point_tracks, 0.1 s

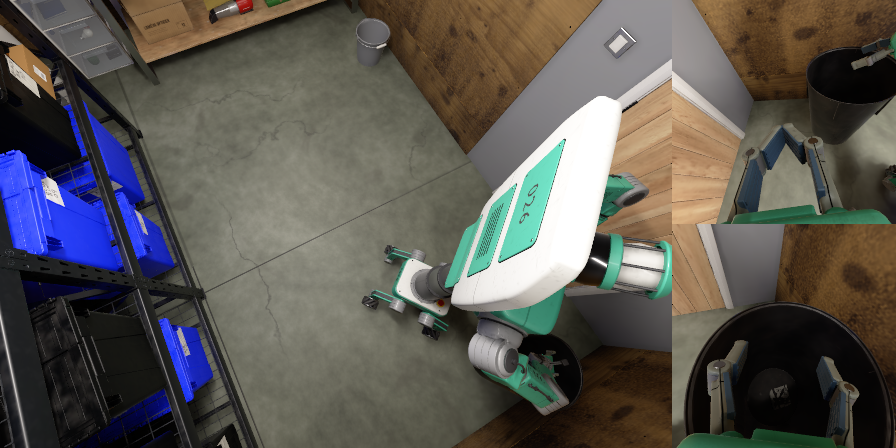R 1040 664 1432, 79 24 57, -7 95 -29, 81. L 1073 258 1423, 51 78 36, -77 60 -21, 0. Base. Camera 2130, 4 -29 -96
0: (543.1, 362.9, 1.363)
1: (551.4, 350.7, 1.447)
2: (554.4, 373.8, 1.417)
10: (555.2, 258.8, 1.380)
11: (560.0, 278.8, 1.421)
12: (562.6, 276.2, 1.425)
base: (0.000, 0.000, 0.000)

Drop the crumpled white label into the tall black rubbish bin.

0: (542.1, 364.0, 1.346)
1: (550.7, 351.6, 1.430)
2: (553.8, 374.9, 1.400)
10: (555.2, 258.8, 1.380)
11: (560.0, 278.8, 1.421)
12: (562.6, 276.1, 1.425)
